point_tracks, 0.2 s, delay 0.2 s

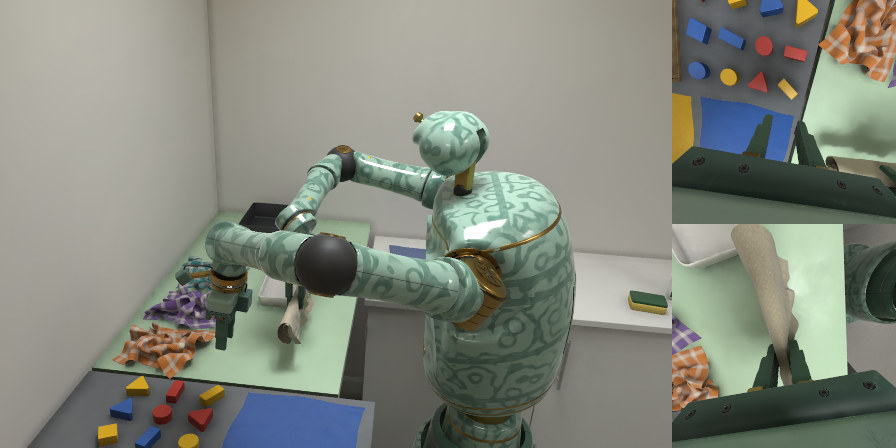R -96 187 1427, -3 91 40, 99 9 -11, 16. L -220 224 1190, -13 90 42, 15 -40 91, 32. Base. Camera 857, 3 -91 -40
0: (294.7, 256.6, 1.379)
1: (287.0, 300.9, 1.429)
2: (301.8, 302.5, 1.425)
10: (227.2, 284.5, 1.140)
11: (227.8, 329.1, 1.213)
12: (219.4, 344.1, 1.166)
base: (0.000, 0.000, 0.000)

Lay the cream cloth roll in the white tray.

0: (290.8, 244.7, 1.428)
1: (284.6, 288.0, 1.479)
2: (296.9, 289.1, 1.476)
